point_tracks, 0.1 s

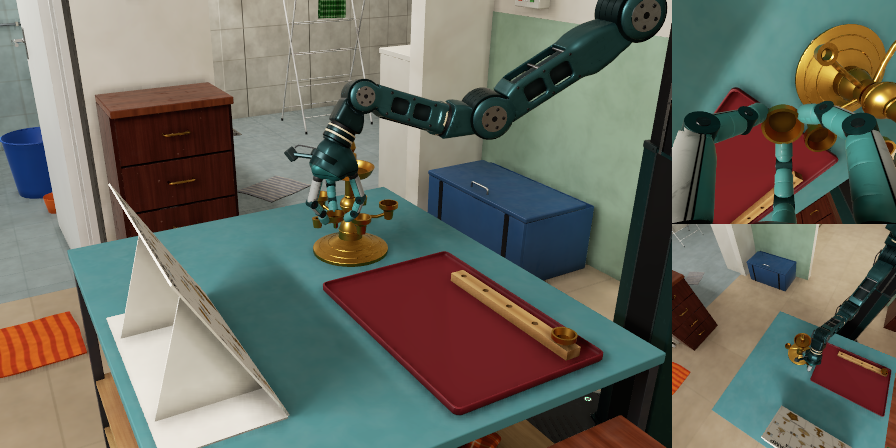R -1 -21 1391, 3 87 49, 78 -33 54, 34, tips 0 -26 152, 21 12 151, -22 13 152. Base. Camera 677, -1 -92 -40
0: (332.7, 158.5, 1.332)
1: (324.0, 216.8, 1.377)
2: (344.5, 208.3, 1.406)
3: (0.000, -0.026, 0.152)
4: (0.021, 0.012, 0.151)
5: (-0.022, 0.013, 0.152)
base: (0.000, 0.000, 0.000)

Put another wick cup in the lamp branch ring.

0: (317.1, 149.8, 1.365)
1: (310.9, 205.5, 1.415)
2: (326.8, 200.3, 1.434)
3: (0.000, -0.002, 0.140)
4: (-0.008, -0.005, 0.134)
5: (0.008, -0.006, 0.133)
